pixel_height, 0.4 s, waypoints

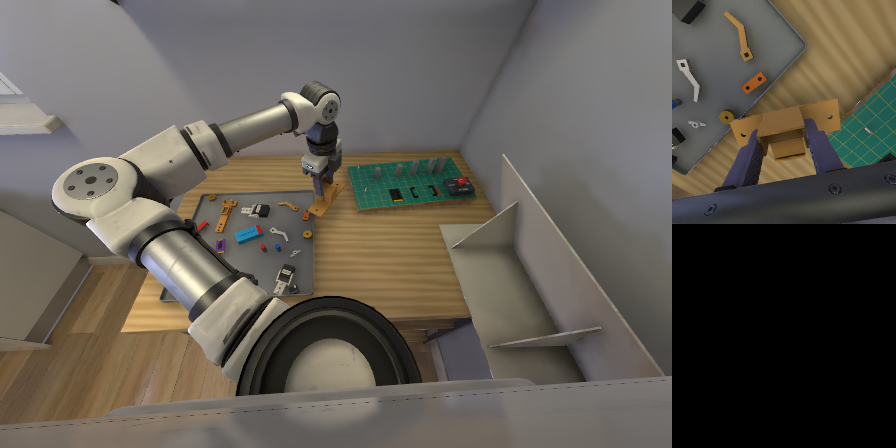R -32 445 452, 0 100 0, 50 0 87, 44. Base. Head -3 54. Camera 570, 0 81 58, 100 0 0

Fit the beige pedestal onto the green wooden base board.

R354161122501442500490 B500500500
